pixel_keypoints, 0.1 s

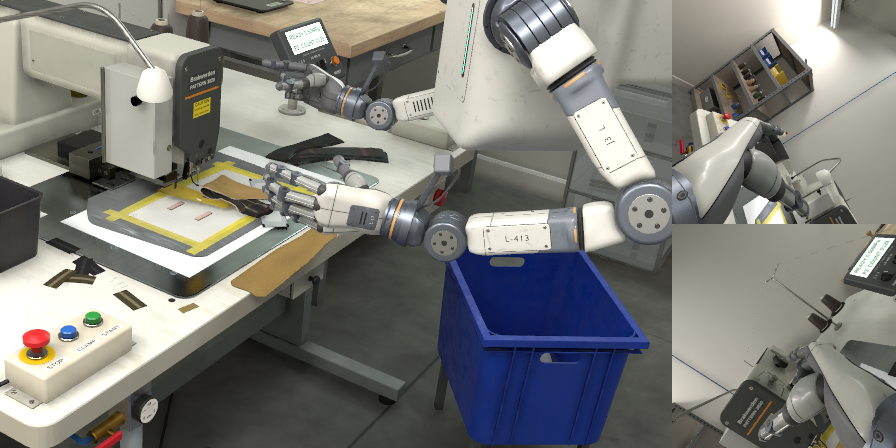R -118 -287 1851, -93 -6 -36, -28 -51 81, 72, tips 15 -12 123, 15 105 124, 6 44 74, -10 40 67, -21 39 60. L -41 -80 1361, -58 -52 63, 79 -16 59, 96, tips 15 12 123, 21 -106 124, 4 -106 125, -13 -107 122, -28 -104 102. Camera 813, 9 -89 -44

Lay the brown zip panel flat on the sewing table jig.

R489292494435304496424276492t500500500i500500500m500500500r500500499l500500500 L520479500
